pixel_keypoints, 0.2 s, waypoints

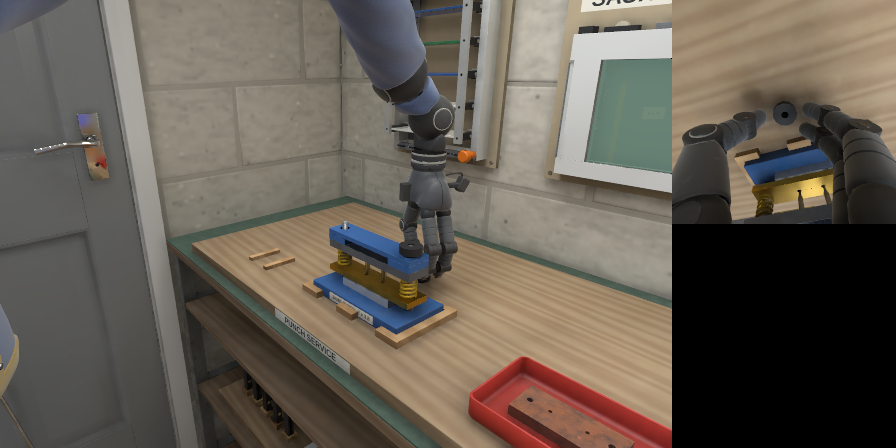R 161 69 837, 1 94 33, 29 32 -90, 44, tips 0 -34 176, 15 33 178, -15 32 178. Camera 1170, -2 -94 -34

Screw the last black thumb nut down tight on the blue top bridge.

R587474505577554501591574510t500506499i500495499m500495499
